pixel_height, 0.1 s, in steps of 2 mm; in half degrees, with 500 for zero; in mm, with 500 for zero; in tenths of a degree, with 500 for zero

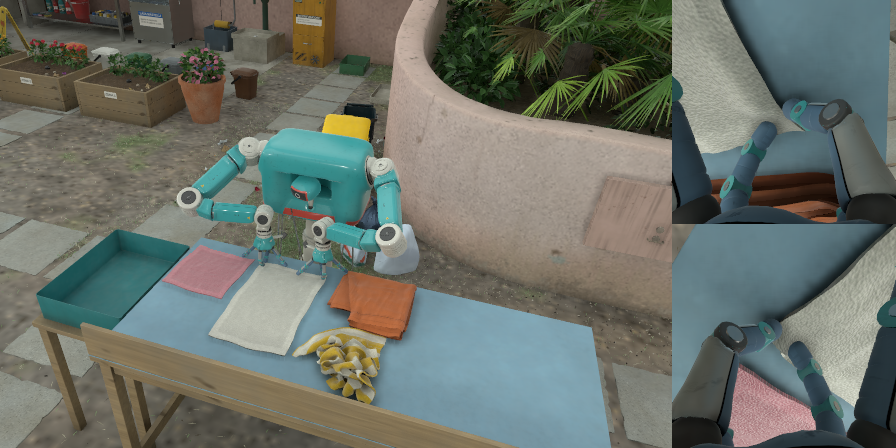R -226 1280 1682, -1 100 -7, -30 -7 -95, 11, tips 0 -11 124, 93 0 111, 0 13 124, -92 0 112. L 12 1282 1617, 2 100 -7, -15 7 99, 12, tips 0 8 123, 96 0 108, 0 -17 122, -95 0 110. Base. Camera 2095, 3 54 84, 100 -5 0

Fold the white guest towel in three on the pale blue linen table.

R263262406500500500489t500517490i496500503m500478487r503500503 L322275404499499499498t500496500i501500500m500499501r498500499 B500500500
